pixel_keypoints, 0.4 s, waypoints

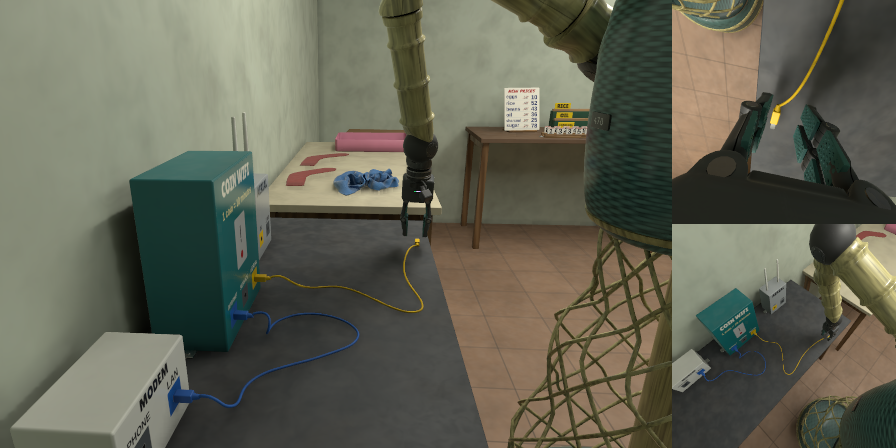R 217 7 1310, 2 89 47, -99 -6 16, 40. Base. Camera 502, 0 -95 -33

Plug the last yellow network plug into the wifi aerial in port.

R581449506590510506568507506 B500500500
